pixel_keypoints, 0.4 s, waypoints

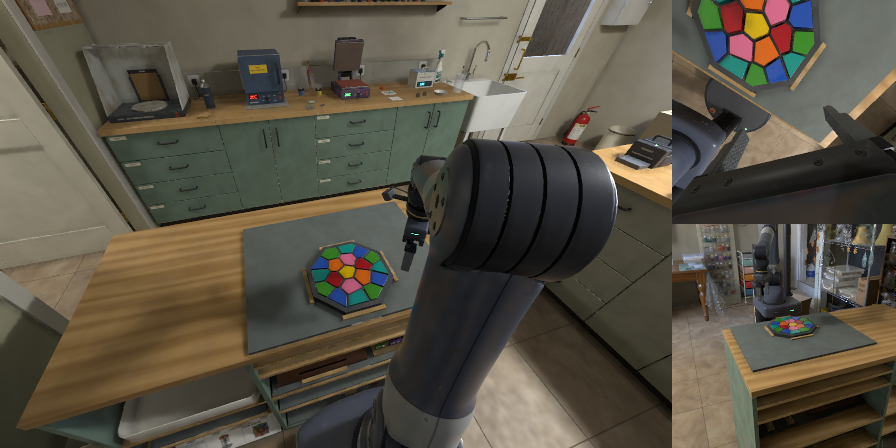R 191 66 665, 0 74 67, 37 -62 69, 110. Base. Camera 1532, 0 -75 -66

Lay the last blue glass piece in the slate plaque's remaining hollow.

R582482500568563499576511500 B500500500
